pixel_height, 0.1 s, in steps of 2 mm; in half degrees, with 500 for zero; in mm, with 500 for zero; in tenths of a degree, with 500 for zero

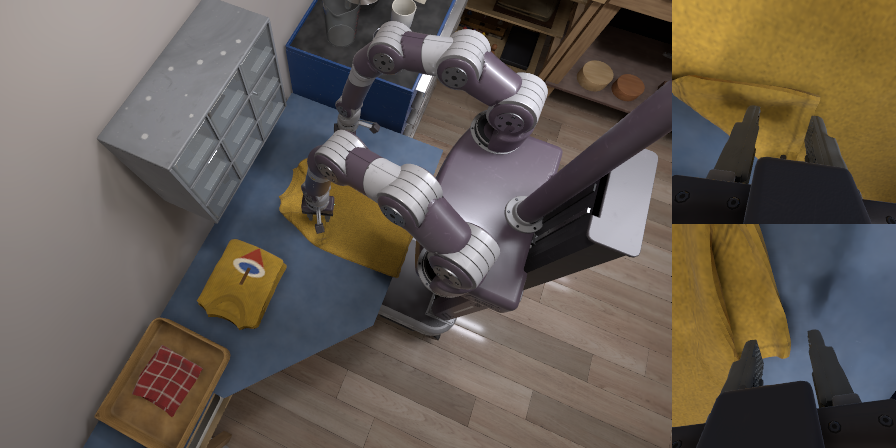R 40 1147 685, 0 100 -6, 1 6 100, 44. L -53 1144 425, 0 100 0, 100 0 -10, 44. Base. Camera 1957, 0 94 33, 100 0 0

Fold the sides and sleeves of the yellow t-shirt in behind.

R346148398499503500499 L319216400500500501498 B500500500
